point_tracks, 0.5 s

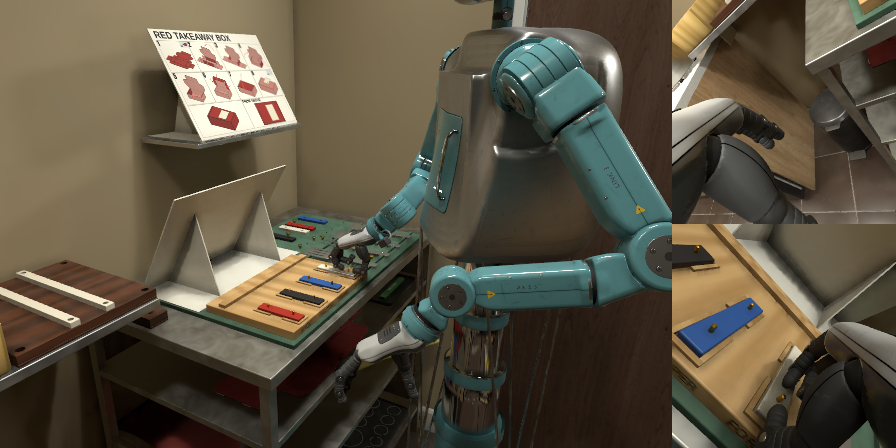R 31 128 1278, -10 92 38, -91 -24 35, 12, tips 17 27 105, 18 64 107, 7 43 74. L 70 280 813, 0 95 32, 100 0 1, 96, tips 15 12 123, 21 -106 124, 4 -106 125. Base. Camera 1432, 0 -95 -32
0: (351.8, 229.9, 1.232)
1: (352.3, 273.4, 1.272)
2: (341.2, 270.1, 1.283)
3: (0.017, 0.027, 0.105)
4: (0.018, 0.064, 0.107)
5: (0.007, 0.043, 0.074)
10: (379.4, 327.9, 0.774)
11: (411.8, 391.0, 0.813)
12: (342.2, 391.1, 0.812)
13: (0.015, 0.012, 0.123)
14: (0.021, -0.106, 0.124)
15: (0.004, -0.106, 0.125)
base: (0.000, 0.000, 0.000)

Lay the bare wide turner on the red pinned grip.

0: (349.1, 209.9, 1.244)
1: (351.5, 254.0, 1.283)
2: (337.1, 250.5, 1.295)
3: (0.017, 0.023, 0.107)
4: (0.017, 0.071, 0.107)
10: (379.4, 327.9, 0.774)
11: (411.7, 391.0, 0.813)
12: (342.1, 391.1, 0.812)
